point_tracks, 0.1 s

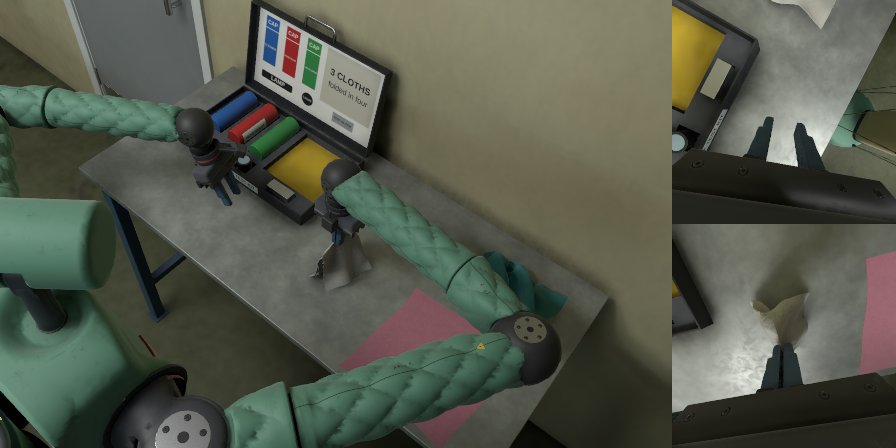R 5 35 1471, -4 61 79, 76 53 -37, 2. L -256 -70 1539, 28 69 66, -42 71 -57, 30. Base. Camera 1317, 3 -61 -79
0: (339.3, 205.5, 1.376)
1: (333.5, 235.3, 1.475)
2: (340.8, 240.5, 1.467)
10: (209.8, 156.9, 1.459)
11: (224.9, 201.5, 1.524)
12: (235.4, 187.5, 1.553)
base: (0.000, 0.000, 0.000)

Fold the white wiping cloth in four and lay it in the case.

0: (340.2, 197.0, 1.362)
1: (334.2, 227.6, 1.462)
2: (342.0, 233.0, 1.453)
10: (209.8, 157.2, 1.460)
11: (224.8, 201.8, 1.525)
12: (235.3, 187.8, 1.553)
